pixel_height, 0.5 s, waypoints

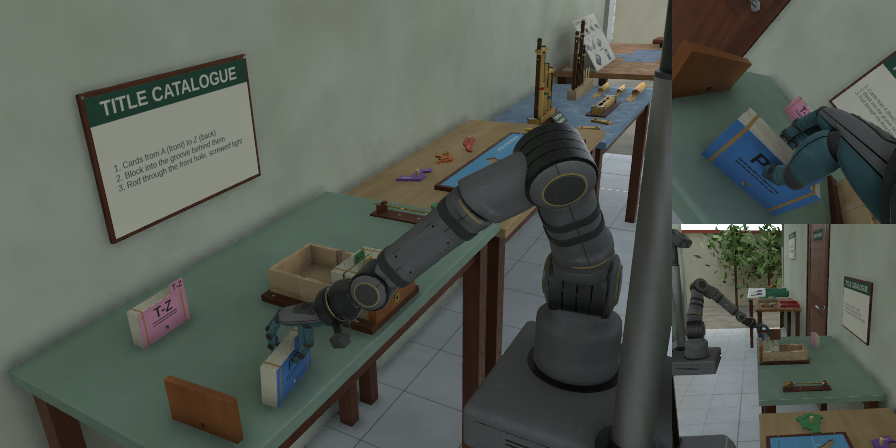R -129 610 895, -29 95 12, -87 -32 37, 25, tips 13 20 104, 18 58 105, 3 58 105. Base. Camera 677, -3 39 92, 100 7 0

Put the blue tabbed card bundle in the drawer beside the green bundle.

R285291165500500500485t503527490i499482494m500491497 B500500500
